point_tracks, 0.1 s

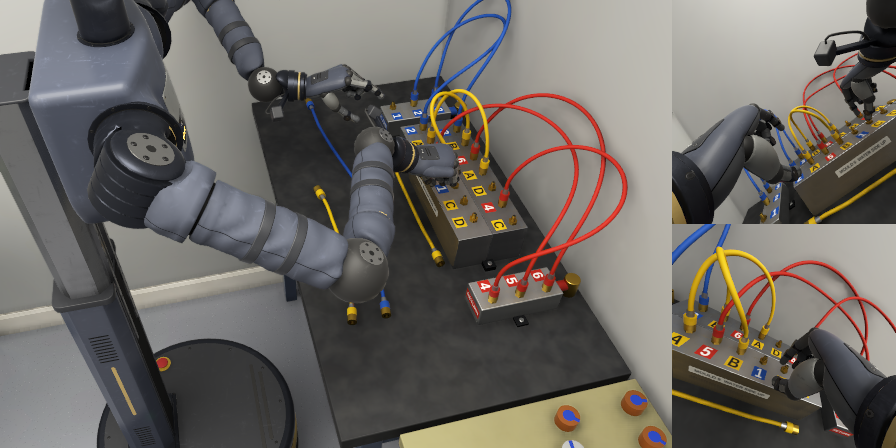R 217 -94 1328, 27 47 84, 94 -33 -12, 11, tips 15 28 124, 15 65 125, 6 44 74, -10 40 66, -22 39 60. L 66 -253 1388, 77 45 45, -63 53 56, 44, tips 15 -7 125, 15 -87 125, 6 -44 74, -10 -40 66, -21 -39 60. Base. Camera 1888, 0 -69 -72
0: (431.7, 143.9, 1.227)
1: (432.9, 180.0, 1.330)
2: (447.4, 174.9, 1.326)
3: (0.015, 0.028, 0.124)
4: (0.015, 0.065, 0.125)
5: (0.006, 0.044, 0.074)
6: (-0.010, 0.040, 0.066)
7: (-0.022, 0.039, 0.060)
10: (322.1, 74.7, 1.334)
11: (356.0, 114.7, 1.406)
12: (375.5, 96.0, 1.370)
13: (0.015, -0.007, 0.125)
14: (0.015, -0.087, 0.125)
15: (0.006, -0.044, 0.074)
16: (-0.010, -0.040, 0.066)
17: (-0.021, -0.039, 0.060)
base: (0.000, 0.000, 0.000)

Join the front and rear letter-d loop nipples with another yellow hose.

0: (434.3, 143.8, 1.229)
1: (433.7, 174.1, 1.338)
2: (448.7, 170.3, 1.333)
7: (-0.021, 0.039, 0.060)
10: (322.1, 74.7, 1.335)
11: (355.9, 114.8, 1.406)
12: (375.6, 95.9, 1.370)
13: (0.015, -0.006, 0.124)
16: (-0.010, -0.041, 0.065)
17: (-0.021, -0.039, 0.059)
